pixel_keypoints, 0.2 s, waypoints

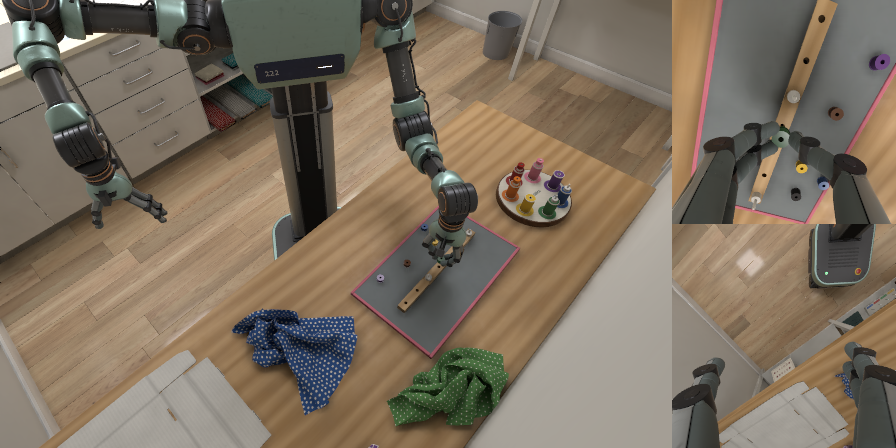R -489 -12 1017, 3 60 80, 99 -15 7, 126, tips 0 -75 146, 12 74 147, -12 74 147. L 279 88 1142, 3 61 79, -89 -34 30, 9, tips 0 13 145, 12 -13 146, -12 -13 147. Base. Camera 1056, -3 -61 -80

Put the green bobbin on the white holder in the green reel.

R272440500264498500326484500 L644479514630519512638523515t500492496i500505498m500508497 B500500500
